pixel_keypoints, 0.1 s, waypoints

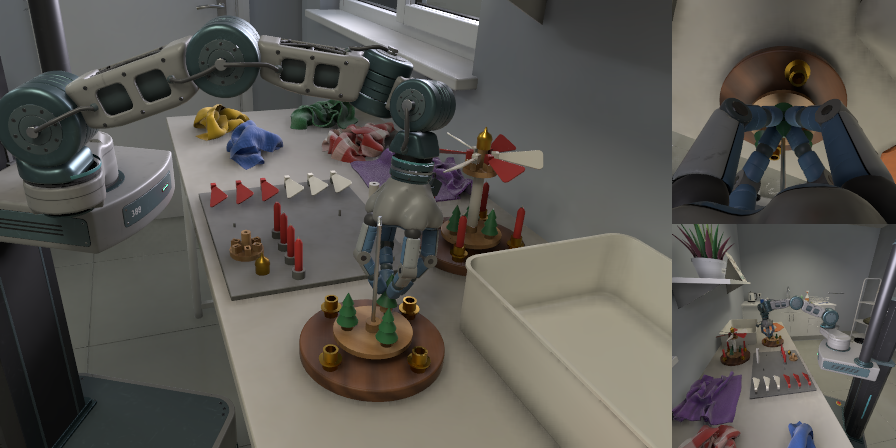R 81 87 862, -14 95 29, 22 31 -92, 11, tips 0 -15 157, 15 0 157, 0 15 157, -16 0 157. Base. Camera 563, 3 -89 -45

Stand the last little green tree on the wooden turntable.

R565482501549593495553601507t500507497i488500494m500488494r512500494 B500500500
